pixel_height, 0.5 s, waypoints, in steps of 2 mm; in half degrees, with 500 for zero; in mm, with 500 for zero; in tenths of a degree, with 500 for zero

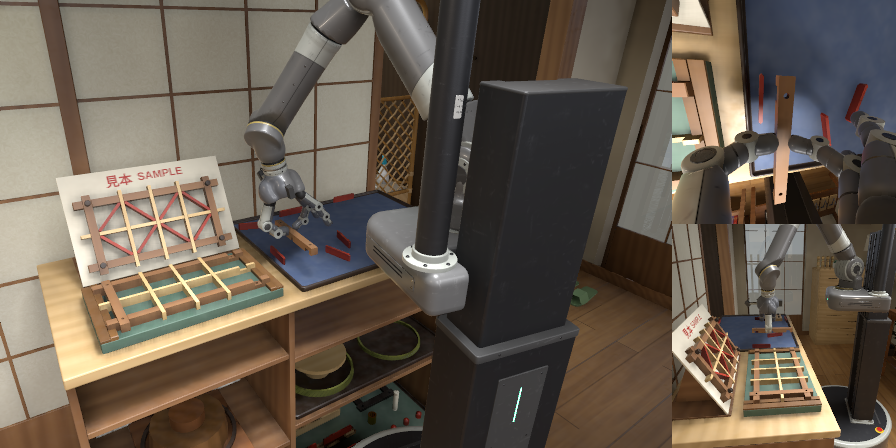R -103 534 1149, 20 97 13, 81 -24 53, 11, tips 0 -19 159, 30 96 176, 0 15 160, -30 95 176. Base. Camera 1432, 1 41 91, 100 -3 0

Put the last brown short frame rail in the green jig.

R245243445500504499489t500515491i500501500m500478486r500500500 B500500500
